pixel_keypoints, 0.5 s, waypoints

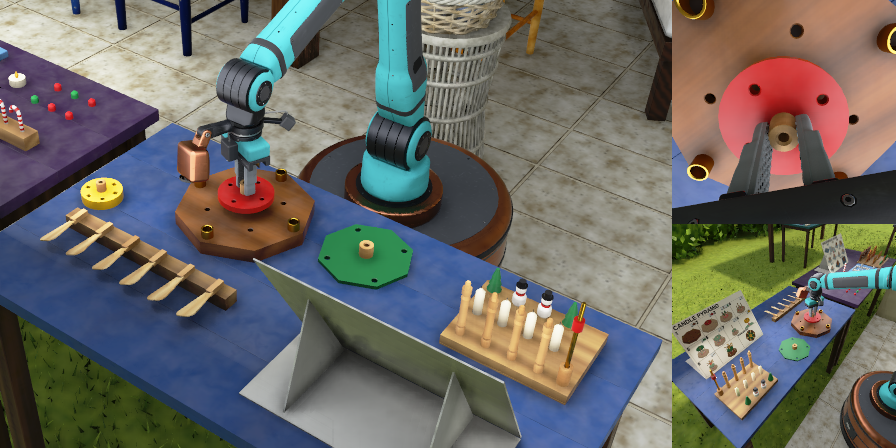R -177 -77 1932, -5 78 62, 54 54 -64, 22. Camera 1230, 5 -78 -62

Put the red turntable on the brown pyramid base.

R408364501406436497412444504
